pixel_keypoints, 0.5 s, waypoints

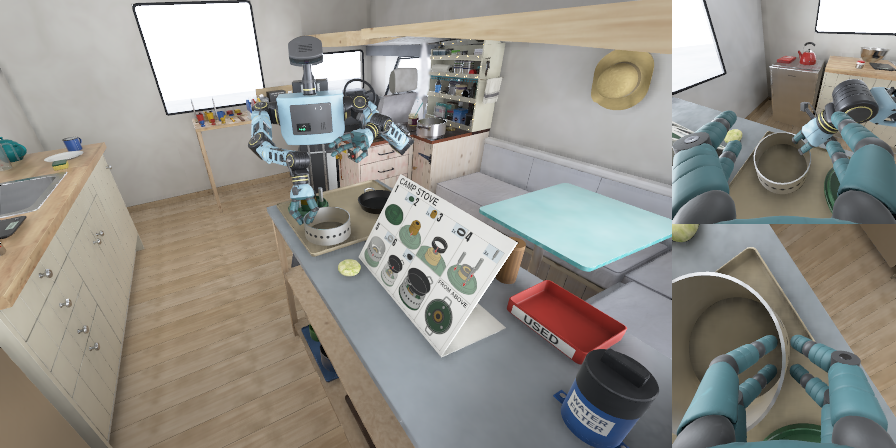R -114 -14 1189, 11 98 13, -98 9 18, 13, tips 19 -14 131, 19 15 132, -19 14 131, -19 -16 131. L 32 -255 1133, -64 61 -46, -73 -31 61, 99, tips 19 57 131, 19 -58 131, -19 -57 131, -19 58 131. Base. Camera 637, -6 -86 -51

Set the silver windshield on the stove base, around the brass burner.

R465445500471492501467493499t500509500i500491500m500492500r500511500 L528367500497388497520396503i500500500m500500500r500500500 B500500500
